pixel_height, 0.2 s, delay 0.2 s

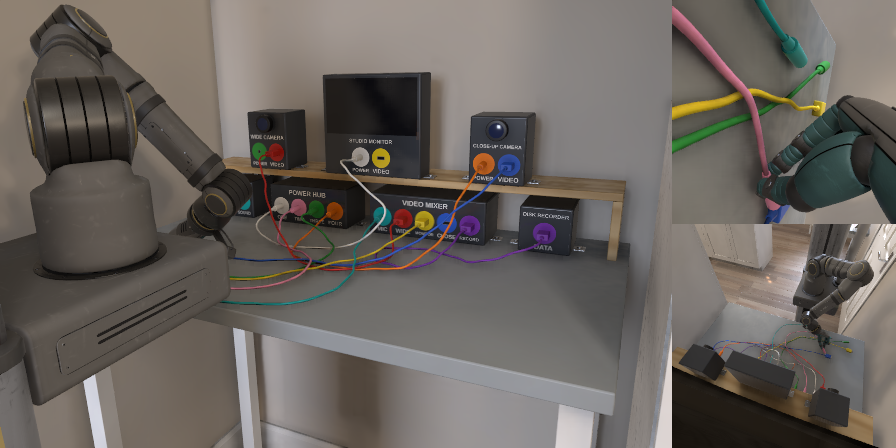R -282 351 1016, 3 73 68, -100 4 0, 0, tips 12 30 105, 14 44 106, 5 37 60. Base. Camera 363, -1 28 96, 100 3 0

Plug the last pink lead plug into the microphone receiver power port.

R191247032t501510498i501495498m500500497 B500500500
